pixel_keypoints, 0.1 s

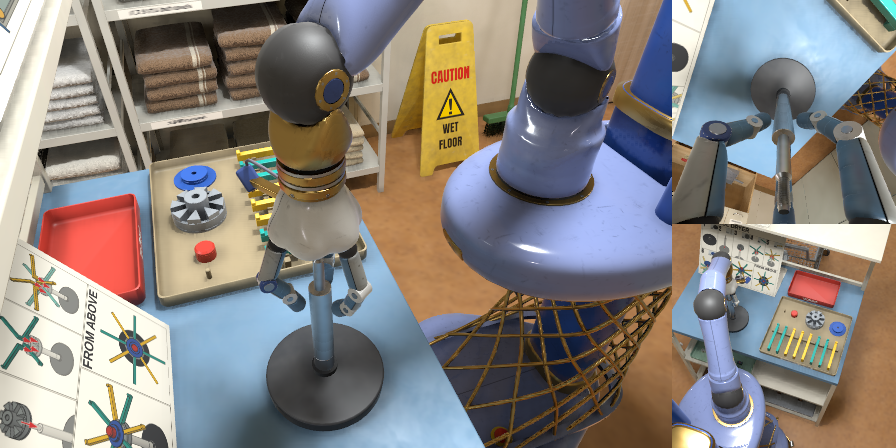R -17 74 558, 3 75 66, 93 -26 25, 34, tips 0 -25 146, 22 12 146, -22 12 146. Base. Camera 585, -2 -75 -66

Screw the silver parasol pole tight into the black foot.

R478474500463610502504592498t500504500i496498500m504498500 B500500500
